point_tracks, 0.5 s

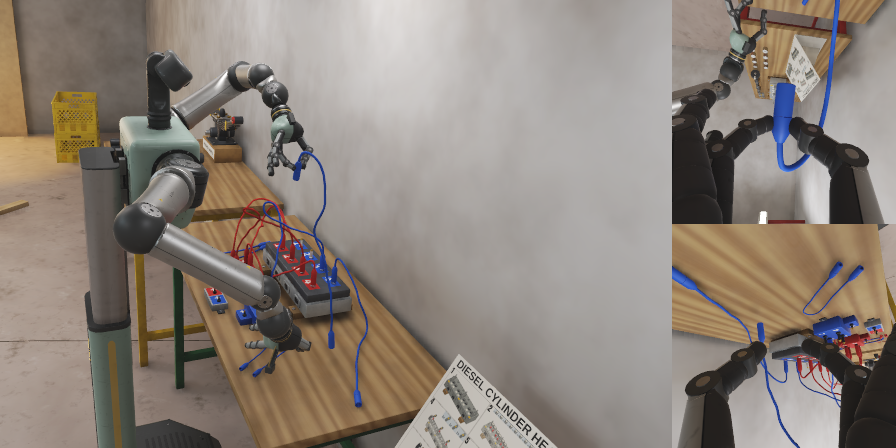R -121 311 1448, 7 43 90, -97 -17 15, 34, tips 0 -27 145, 23 101 131, 0 25 147, -23 102 129. L -103 -161 1526, 30 88 -36, 88 -11 47, 11, tips 0 13 144, 23 -72 147, 0 -16 146, -23 -72 147. Base. Camera 1026, 9 -92 -38
0: (280.7, 332.7, 1.340)
1: (298.0, 346.7, 1.444)
2: (277.6, 342.3, 1.453)
3: (0.000, -0.027, 0.145)
4: (0.023, 0.101, 0.131)
5: (0.000, 0.025, 0.147)
6: (-0.023, 0.102, 0.129)
10: (284.9, 126.9, 1.569)
11: (302.1, 163.0, 1.533)
12: (291.7, 163.7, 1.519)
13: (0.000, 0.013, 0.144)
14: (0.023, -0.072, 0.147)
15: (0.000, -0.016, 0.146)
16: (-0.023, -0.072, 0.147)
base: (0.000, 0.000, 0.000)

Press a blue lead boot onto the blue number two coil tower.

0: (280.7, 332.6, 1.340)
1: (297.9, 346.6, 1.444)
2: (277.7, 342.3, 1.453)
4: (0.023, 0.103, 0.129)
10: (284.6, 143.5, 1.643)
11: (297.8, 179.0, 1.604)
12: (291.2, 179.4, 1.595)
13: (0.000, -0.006, 0.134)
14: (0.023, -0.076, 0.146)
15: (0.000, 0.014, 0.131)
16: (-0.023, -0.077, 0.146)
